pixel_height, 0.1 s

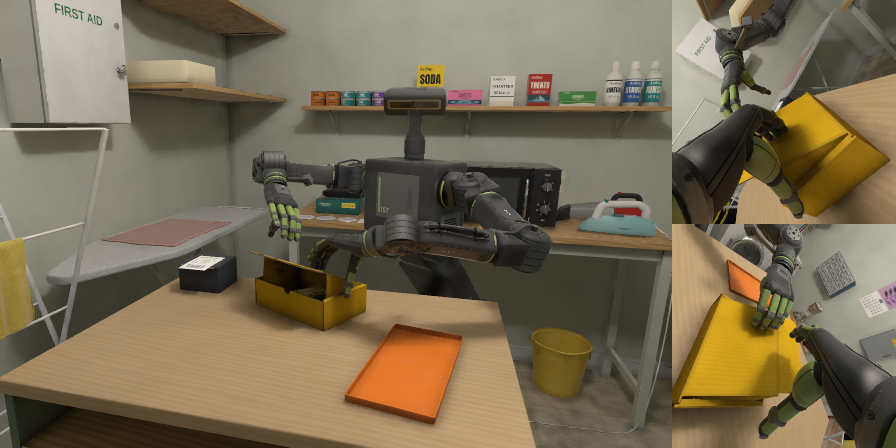R -131 275 1078, -14 96 -26, 48 -16 -86, 96, tips 15 -29 113, 21 122 114, 4 123 115, -13 123 111, -28 117 92. L -11 338 996, -50 85 14, 54 43 -72, 95, tips 7 30 113, 21 -80 125, 4 -81 125, -13 -80 121, -28 -84 109. Base. Camera 445, 0 21 98, 100 -1 0

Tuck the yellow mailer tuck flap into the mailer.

R278239170509516505500t500500501i500500500m500500500r500500500l500501498 L328273107500500500499t500501499i500500501m500500500l500500500 B500500500
